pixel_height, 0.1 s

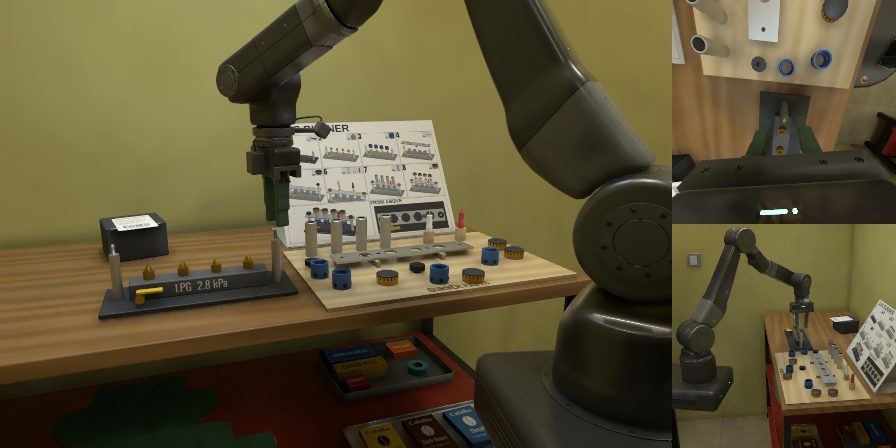R -104 198 856, 0 100 1, 48 1 -88, 36. Base. Camera 325, 0 24 97, 100 1 0

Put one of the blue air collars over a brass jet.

R287214128500482500505 B500500500
